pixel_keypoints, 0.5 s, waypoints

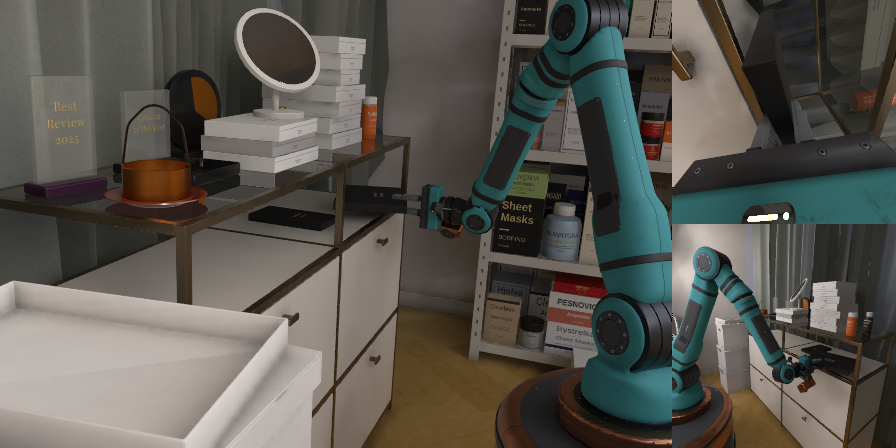R 163 -57 1780, -91 -14 39, 4 -97 -25, 21. Camera 416, 4 -97 -25

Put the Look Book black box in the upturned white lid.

R623418379580433397579421401
